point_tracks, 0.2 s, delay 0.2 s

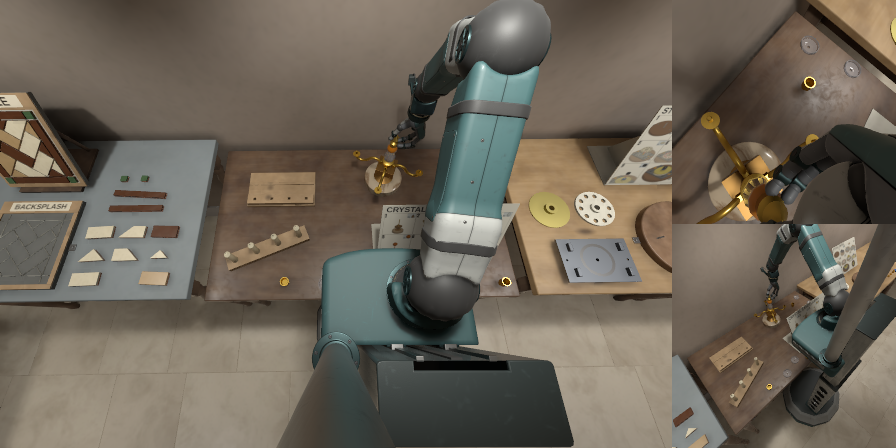R 205 -284 886, -60 21 77, 79 29 53, 24, tips 15 27 124, 25 63 125, 7 68 125. Base. Head 0 69. Camera 988, 0 -36 -93
0: (426.2, 120.8, 0.793)
1: (391.1, 136.1, 0.874)
2: (399.8, 142.1, 0.897)
3: (0.015, 0.027, 0.124)
4: (0.025, 0.063, 0.125)
5: (0.007, 0.068, 0.125)
base: (0.000, 0.000, 0.000)
head: (0.000, 1.200)

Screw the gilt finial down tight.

0: (417.2, 135.6, 0.775)
1: (393.1, 136.4, 0.881)
2: (396.4, 144.3, 0.890)
3: (0.019, 0.058, 0.112)
4: (0.022, 0.048, 0.120)
5: (0.006, 0.051, 0.118)
head: (0.000, 1.198)
